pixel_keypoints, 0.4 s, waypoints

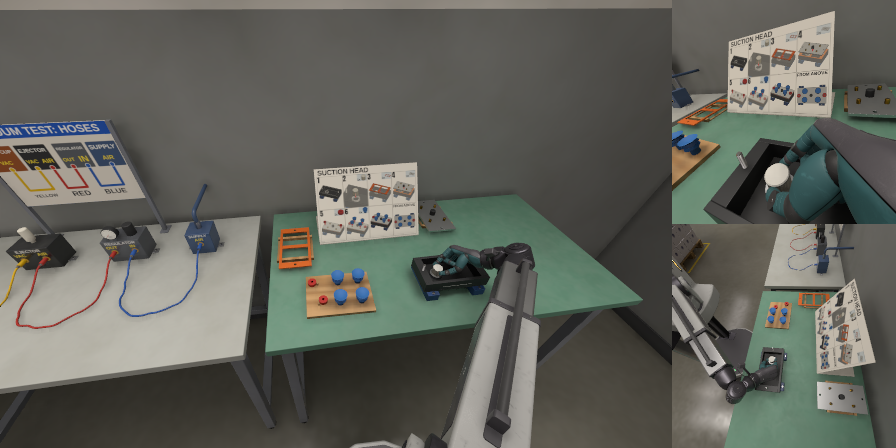R 350 149 909, -73 63 28, -23 -61 76, 9, tips 15 26 122, 15 67 123, 7 32 71, -8 28 65, -17 31 57. Base. Camera 1612, 0 -77 -63

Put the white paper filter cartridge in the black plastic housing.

R631535505603569510599563501t501513497i501488498m500500501r500500499l500500501
